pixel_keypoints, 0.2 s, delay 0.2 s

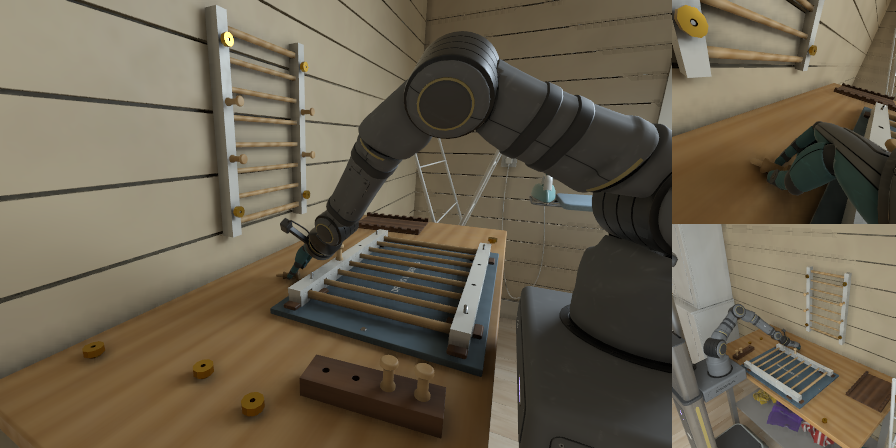R -100 112 755, -57 77 28, 15 -24 96, 2, tips 13 28 104, 13 49 106, 5 37 57. Base. Camera 309, 0 -97 -24

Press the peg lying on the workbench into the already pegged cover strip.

R486495495457557500458554491t501508498i501492498m500500497
